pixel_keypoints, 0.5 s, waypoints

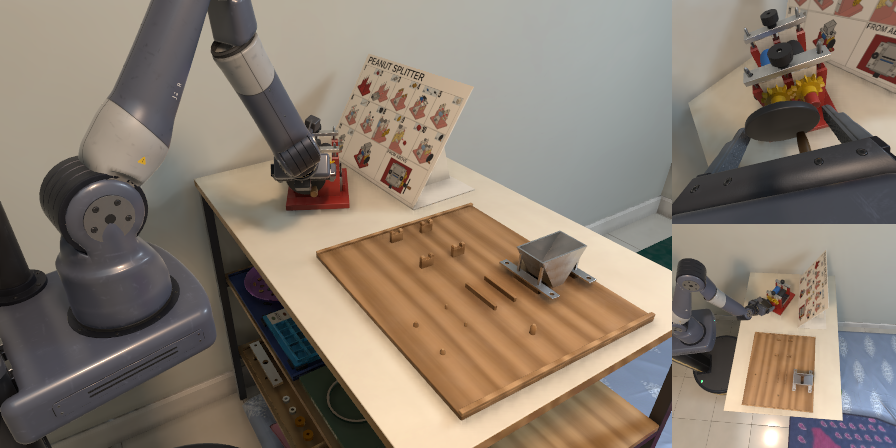R -67 -105 1123, 1 10 99, 100 -3 -1, 104. Base. Camera 1423, -3 -86 -51

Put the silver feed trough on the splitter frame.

R463403454439422459496420459 B500500500
